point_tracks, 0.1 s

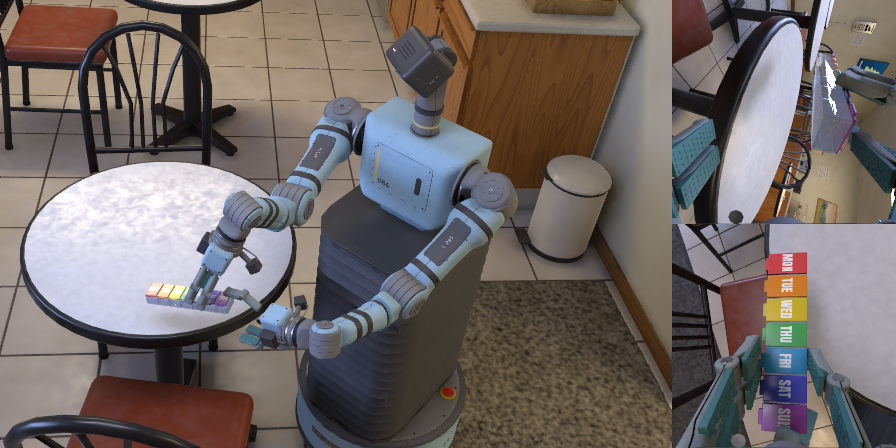R -282 142 1720, -44 73 53, 22 -48 85, 45. L -215 189 1753, -84 -18 52, -23 -74 -63, 120. Camera 2143, 9 -77 -64
0: (221.3, 250.0, 1.657)
1: (194.6, 299.5, 1.692)
2: (205.7, 282.2, 1.748)
10: (279.5, 325.4, 1.691)
11: (224.0, 289.0, 1.709)
12: (244.2, 333.1, 1.798)

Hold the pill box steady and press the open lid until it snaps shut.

0: (221.3, 249.8, 1.657)
1: (195.0, 298.6, 1.694)
2: (205.4, 282.5, 1.746)
10: (279.5, 328.2, 1.693)
11: (223.8, 292.2, 1.711)
12: (244.1, 336.2, 1.799)
